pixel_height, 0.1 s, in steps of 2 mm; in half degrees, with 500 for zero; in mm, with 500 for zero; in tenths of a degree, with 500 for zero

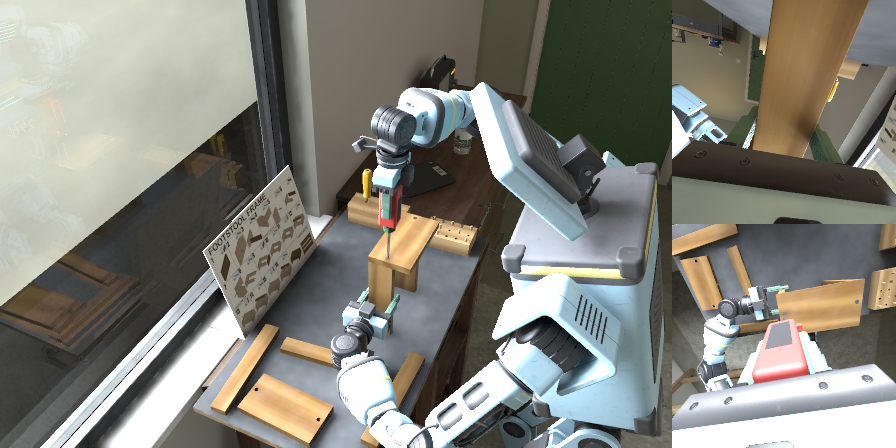R 94 812 1074, -1 100 0, 41 1 91, 42. L 82 1108 1092, 47 -1 88, -88 -1 47, 64. Base. Camera 2078, -2 62 78, 100 4 0

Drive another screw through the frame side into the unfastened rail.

R388213623500504498490 L382294484501496500490 B500500500
